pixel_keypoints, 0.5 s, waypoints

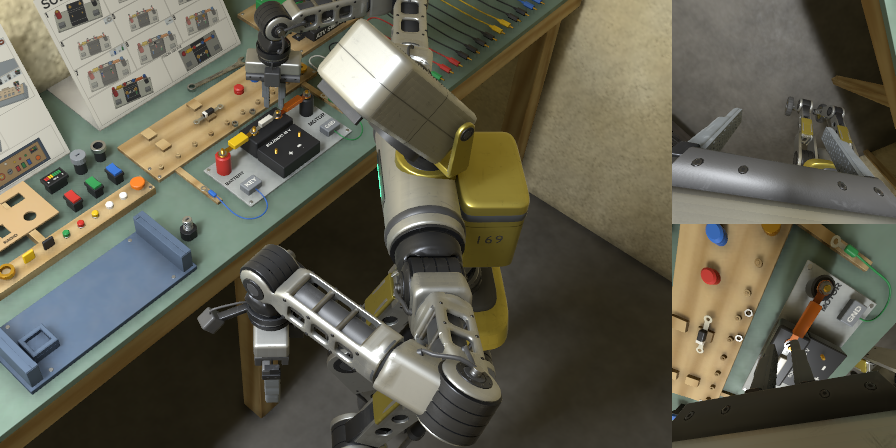R -131 -261 1950, -4 65 76, 100 5 1, 19. L -93 199 1351, -4 64 77, -5 -77 64, 110. Base. Camera 2279, 4 -64 -76

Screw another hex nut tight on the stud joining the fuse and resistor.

R424241514420315507430299518 L435631500
